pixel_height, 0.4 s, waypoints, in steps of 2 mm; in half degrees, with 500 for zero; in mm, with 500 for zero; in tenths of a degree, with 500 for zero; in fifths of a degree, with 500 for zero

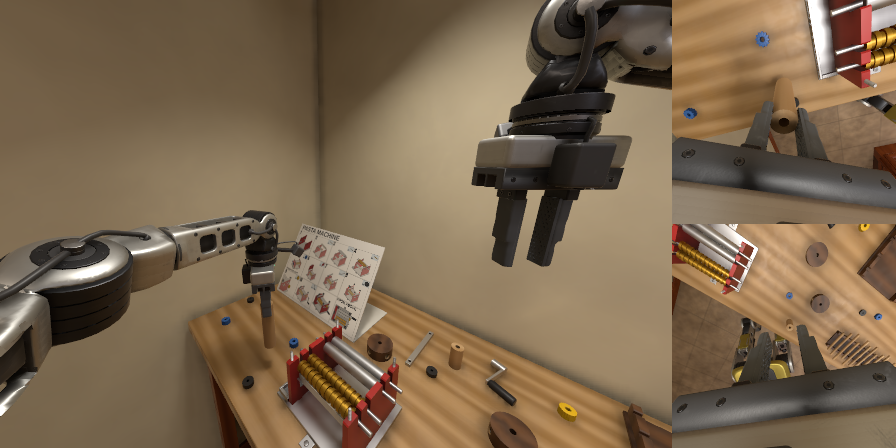R 207 97 232, 0 100 0, 100 0 3, 31. L -169 340 474, 0 100 0, 27 0 -96, 27. Base. Head -2 15. Camera 1364, 0 26 96, 100 0 0

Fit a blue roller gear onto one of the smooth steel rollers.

R521253633 L202289550500500500473 B500500500
